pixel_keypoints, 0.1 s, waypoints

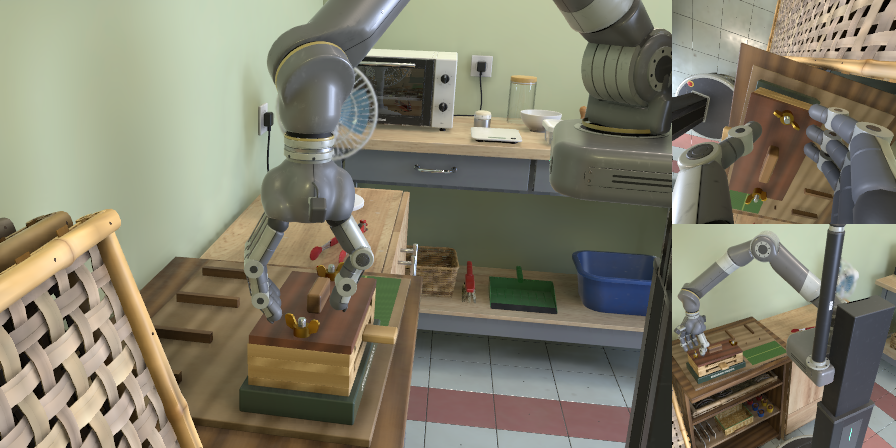R -38 88 978, -3 95 30, -99 0 -10, 60, tips 0 -42 176, 30 41 179, 0 41 178, -30 42 178. Base. Camera 545, 3 -95 -30

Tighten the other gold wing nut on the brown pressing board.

R481439502516577502442578502t500492501i500506500m500507500r500506500
